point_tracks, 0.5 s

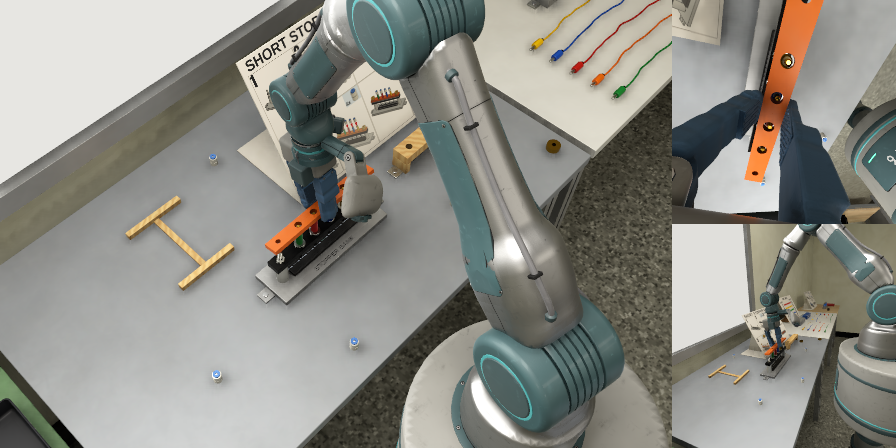R -16 -24 1302, 13 66 74, 71 46 -53, 25. Camera 1187, 0 -57 -82
0: (315.2, 157.0, 1.213)
1: (316.2, 202.7, 1.314)
2: (335.2, 214.8, 1.290)

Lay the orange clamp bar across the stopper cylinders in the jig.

0: (318.6, 160.7, 1.211)
1: (322.1, 207.6, 1.309)
2: (330.7, 213.5, 1.299)
